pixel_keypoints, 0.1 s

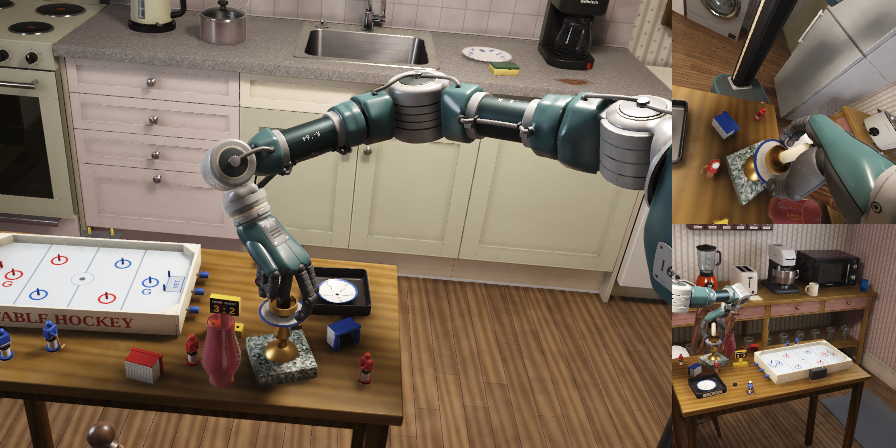R -80 116 1067, -9 86 50, 80 36 -48, 59, tips 15 10 124, 24 84 125, 6 83 125, -10 41 62, -22 40 56. Camera 770, 7 -86 -50

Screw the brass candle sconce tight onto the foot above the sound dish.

R450511500423605486470616517t500500500i500500500m500500500r500500502l500500501
